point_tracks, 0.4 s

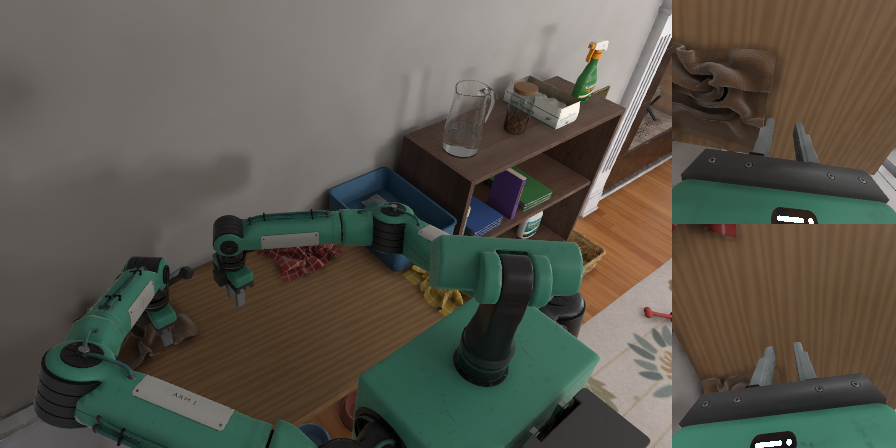R -249 182 1366, -5 75 66, 63 54 -57, 28. L -400 259 1276, -4 75 66, 62 54 -57, 28. Base. Camera 1158, 4 -75 -66
0: (231.1, 262.1, 1.287)
1: (229.8, 290.0, 1.380)
2: (240.0, 301.9, 1.353)
10: (153.4, 300.5, 1.196)
11: (167.4, 341.1, 1.262)
12: (158.2, 327.5, 1.289)
base: (0.000, 0.000, 0.000)

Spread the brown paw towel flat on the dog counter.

0: (229.6, 262.8, 1.285)
1: (228.6, 290.6, 1.378)
2: (238.8, 302.6, 1.351)
10: (151.7, 301.7, 1.195)
11: (166.0, 342.2, 1.261)
12: (156.8, 328.5, 1.288)
base: (0.010, 0.091, 0.002)
